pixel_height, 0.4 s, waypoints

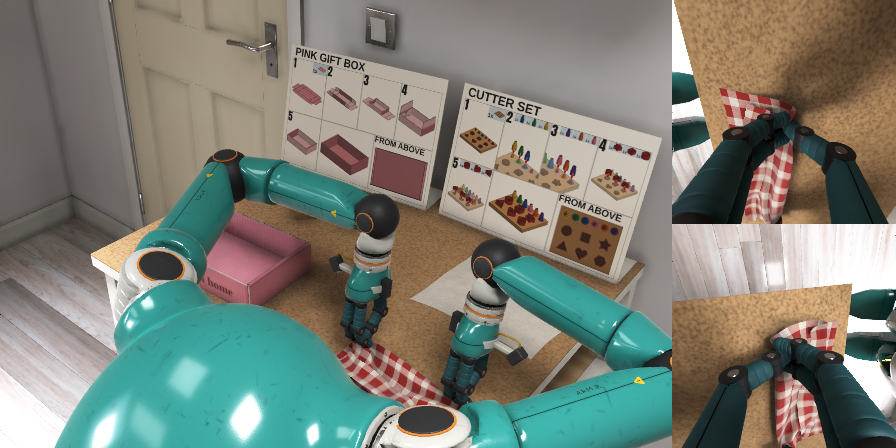R 197 857 866, -15 97 -16, -66 -22 -71, 0, tips 0 2 142, 12 -3 144, -12 -3 145. L 49 856 1010, -7 100 -7, 68 10 72, 0, tips 0 8 146, 12 -2 147, -12 0 146. Base. Camera 897, 0 53 85, 100 0 0

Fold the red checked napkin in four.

R461393046500500499500t500517488i500485491m500485491 L363333046t500473483i500522487m500520488 B500500500
